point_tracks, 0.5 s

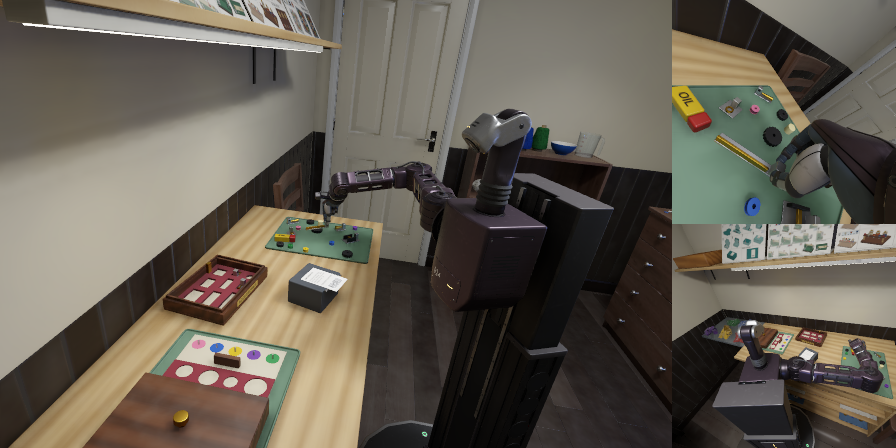R -35 -8 1446, -8 93 36, -27 -36 89, 1, tips 13 29 104, 14 50 105, 5 37 55, -8 34 49, -18 34 44. Base. Camera 669, 8 -91 -41
0: (328.1, 190.3, 1.403)
1: (326.5, 221.8, 1.436)
2: (325.1, 219.8, 1.456)
3: (0.013, 0.029, 0.104)
4: (0.014, 0.050, 0.105)
5: (0.005, 0.037, 0.055)
6: (-0.008, 0.034, 0.049)
7: (-0.018, 0.034, 0.044)
base: (0.000, 0.000, 0.000)

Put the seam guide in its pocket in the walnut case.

0: (303.6, 193.2, 1.339)
1: (304.0, 226.6, 1.366)
2: (301.0, 225.1, 1.381)
3: (0.014, 0.041, 0.100)
4: (0.016, 0.038, 0.100)
5: (0.005, 0.038, 0.053)
6: (-0.008, 0.035, 0.047)
